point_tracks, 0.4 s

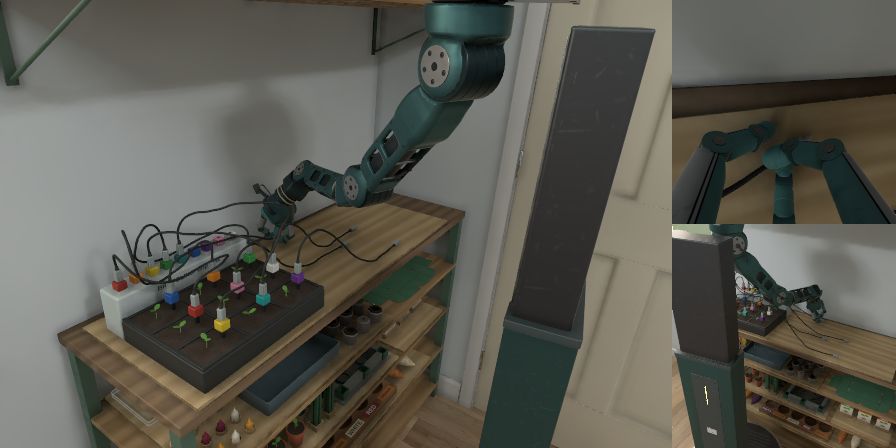R -175 28 1387, -16 63 76, 94 -14 31, 20, tips 0 -19 155, -11 -6 132, -20 12 153. Base. Camera 1476, 3 -91 -41
0: (278.4, 206.0, 1.295)
1: (269.0, 233.6, 1.380)
2: (282.2, 231.6, 1.393)
3: (0.000, -0.019, 0.155)
4: (-0.011, -0.006, 0.132)
5: (-0.020, 0.012, 0.153)
base: (0.000, 0.000, 0.000)

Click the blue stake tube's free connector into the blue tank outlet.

0: (282.0, 205.6, 1.287)
1: (271.0, 233.6, 1.372)
2: (287.0, 231.2, 1.387)
4: (-0.010, -0.006, 0.132)
5: (-0.032, 0.019, 0.152)
